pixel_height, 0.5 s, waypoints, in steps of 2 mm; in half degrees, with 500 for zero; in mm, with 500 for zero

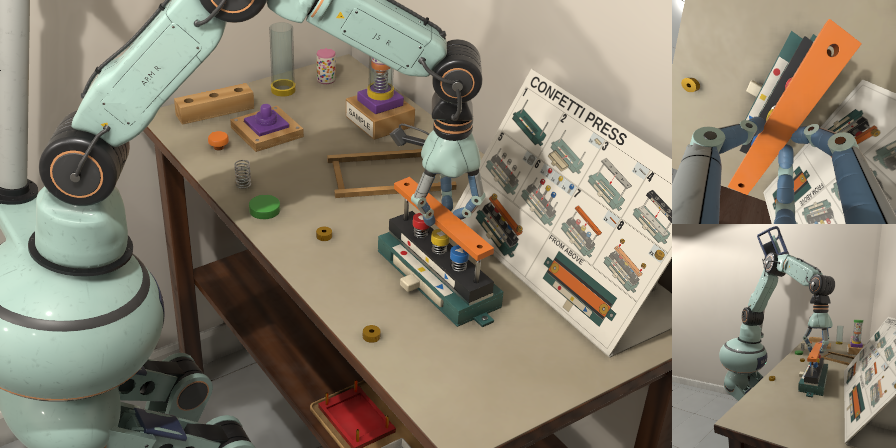R 178 980 1368, 0 100 -1, 84 0 54, 28, tips 0 -32 147, 11 11 144, -14 11 144. Camera 1895, 0 59 81, 100 0 0

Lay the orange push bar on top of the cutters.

R445216452500500500486t500512497i498491497m502496499
